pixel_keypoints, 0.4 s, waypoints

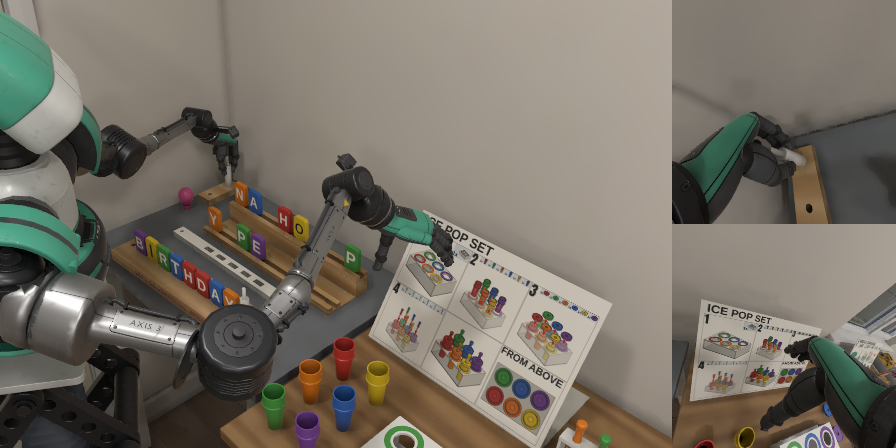R 131 61 1176, 7 76 65, 97 -19 12, 96, tips 15 -12 123, 21 106 124, 4 106 125, -13 107 122, -28 104 102. L -313 -160 1933, -3 85 53, -43 47 -77, 13, tips 15 -29 125, 24 -58 126, 6 -57 126, -10 -41 66, -22 -39 60. Base. Camera 993, 2 -84 -54

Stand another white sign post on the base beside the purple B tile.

R573471500 L389352495390411498393407493t501486496i498508497m500506497r500500495l502500495 B500500500
